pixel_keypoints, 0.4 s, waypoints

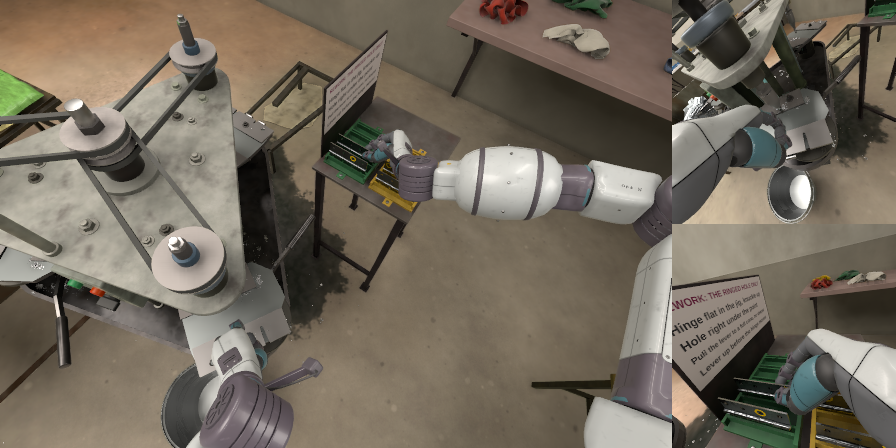R 99 -207 883, -59 -3 81, 55 -75 37, 1, tips 22 45 153, 30 67 154, 6 67 153. L -165 278 609, 1 55 83, 67 61 -42, 0, tips 45 -96 117, 40 -136 149, 7 -50 80. Base. Camera 1461, 8 -47 -88

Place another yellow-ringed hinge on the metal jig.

R565380500530397498536386502t500496500i500507500m500507501 L400688500t500501500i499500500m500500500 B500500500
